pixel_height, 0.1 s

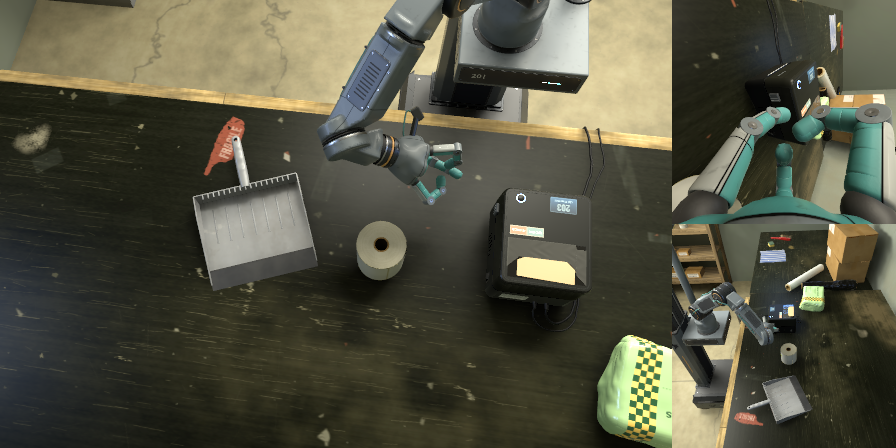R 188 1030 453, 87 49 -9, 26 -60 -76, 9, tips 0 0 147, 16 9 109, -17 10 109. Camera 1226, -4 95 32, 100 5 0

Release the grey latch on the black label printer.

R455190159507515484501t500501500i500500500m500499501
